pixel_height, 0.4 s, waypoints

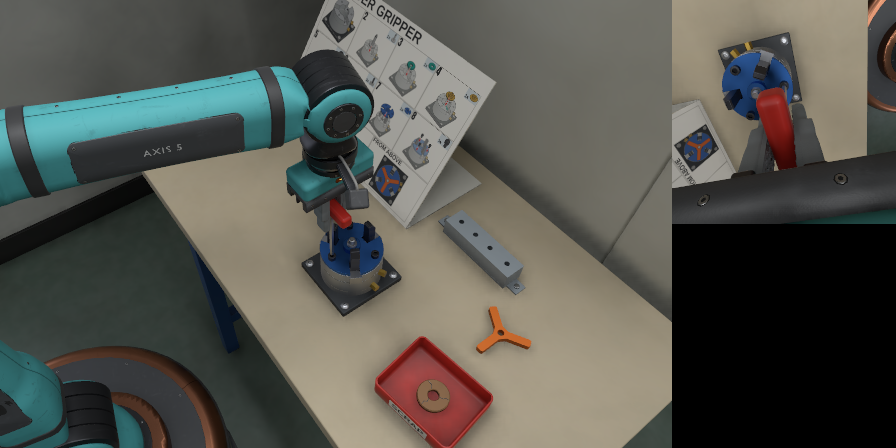R -5 657 525, 1 100 0, -81 1 -59, 17. Camera 840, 0 79 62, 100 0 0

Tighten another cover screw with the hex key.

R331217182500392501483
